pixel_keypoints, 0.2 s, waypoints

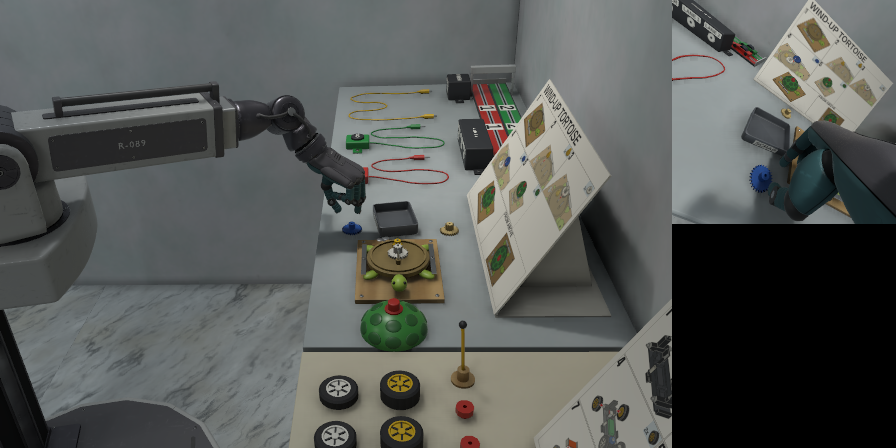R 23 -34 1388, 6 86 51, 98 6 -20, 9, tips 15 28 122, 15 68 123, 6 36 86, -9 32 78, -18 32 70. Base. Camera 744, -5 -86 -51

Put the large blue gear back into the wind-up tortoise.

R507393500504473500517474500t500499500i500502500m500500501r500499500l501500501 B500500500
